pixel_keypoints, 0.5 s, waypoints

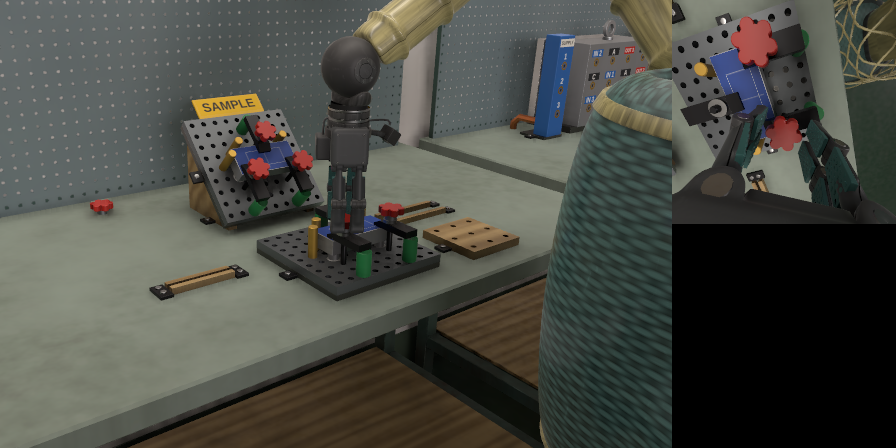R 14 -14 1098, -3 93 36, 9 36 -93, 53. Base. Camera 489, 3 -93 -36

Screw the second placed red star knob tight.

R511375498487481479530490519 B500500500
